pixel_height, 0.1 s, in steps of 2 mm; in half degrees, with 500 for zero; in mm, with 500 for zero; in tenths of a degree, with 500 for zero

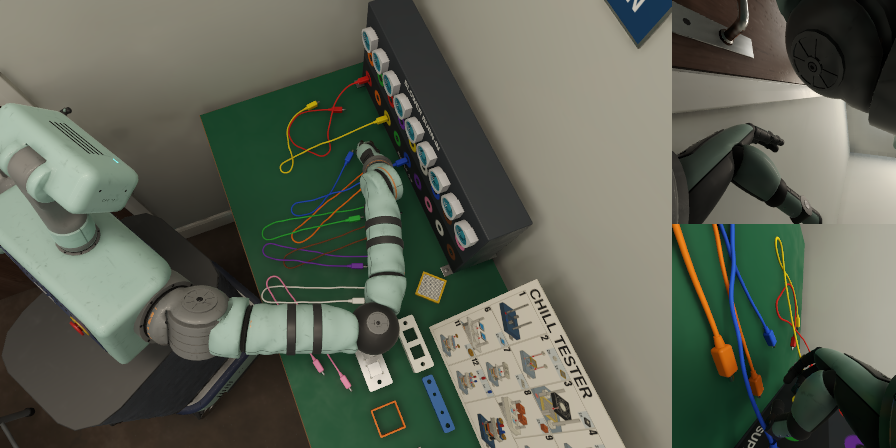R 102 1036 515, 48 76 43, -67 -1 75, 14, tips 13 21 90, 14 59 92, 6 36 62. L -520 874 484, 69 -72 5, 62 55 -56, 81, tips 13 10 103, 18 -89 104, 3 -90 105. Base. Camera 1875, 0 95 31, 100 0 0

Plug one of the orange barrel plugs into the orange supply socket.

R377158409499500501501t502499501i500500500m499500500 L083132501t500500500i500500500m500500500 B500500500
